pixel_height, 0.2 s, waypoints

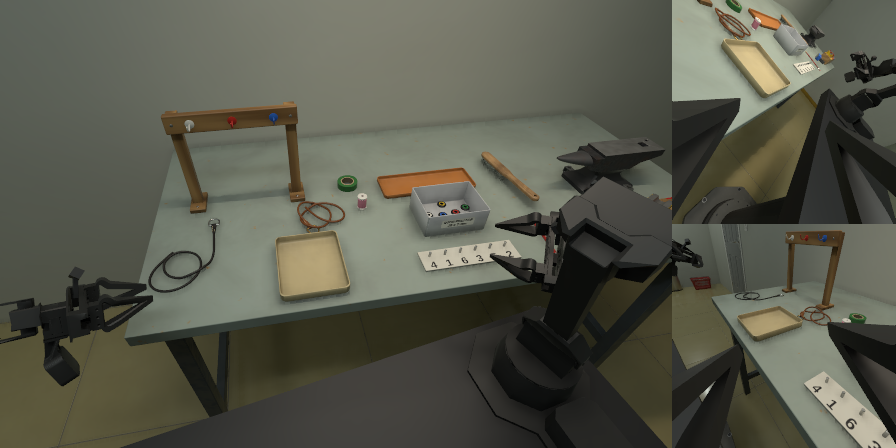R 305 495 491, -90 17 40, 35 -28 90, 66. L -329 517 384, 82 29 48, 57 -44 -69, 66. Camera 693, 0 68 74, 100 0 0

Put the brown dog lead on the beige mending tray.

hold
